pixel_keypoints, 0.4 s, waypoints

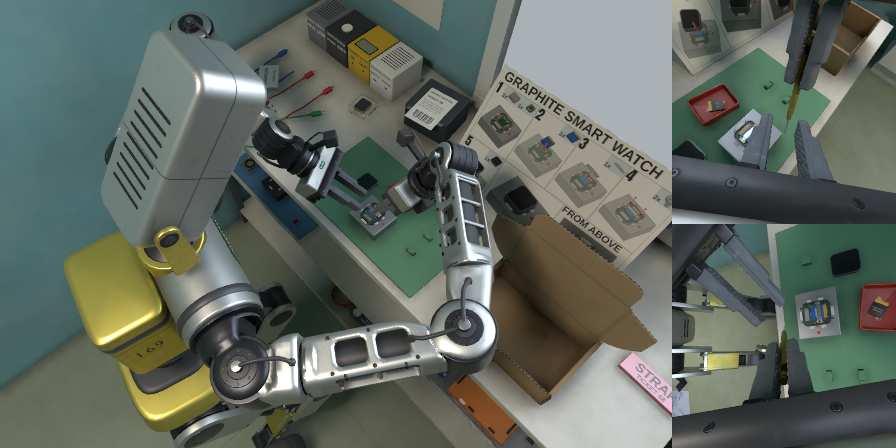R 97 -38 1008, -45 29 84, 68 -50 54, 8. L 43 -52 1037, 78 51 37, -33 83 -46, 25. Base. Camera 1017, -5 -50 -86

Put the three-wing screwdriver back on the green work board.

R595455495549484492555477489 L488429474533491476540463477 B500500500
